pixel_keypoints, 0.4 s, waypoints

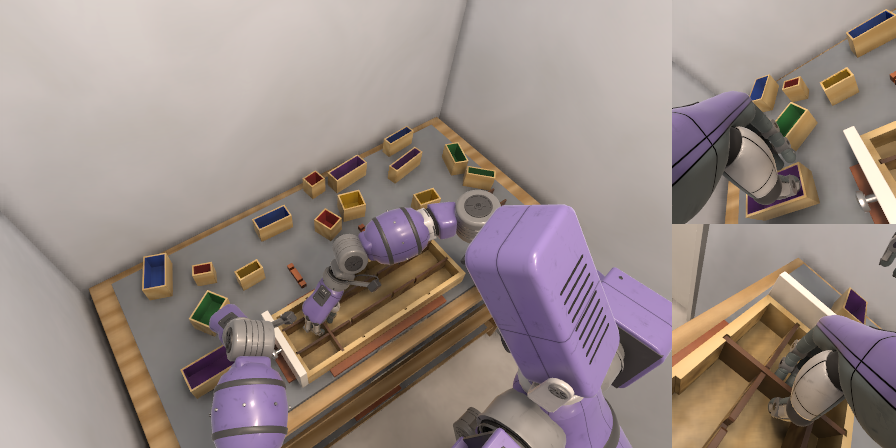R -28 247 1109, 4 58 81, -74 57 -37, 18, tips 14 30 124, 21 63 125, 4 62 125, -10 40 67. L -202 238 960, 1 58 81, 68 59 -43, 14, tips 14 -28 124, 21 -56 125, 4 -57 126, -10 -40 66. Base. Camera 1104, 0 -58 -81

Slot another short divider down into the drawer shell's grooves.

R484588428495615436480634433t500499500i500500500m500500500r500500500 L394629500411675499400655501t500500501i500500500m500500499r500501500
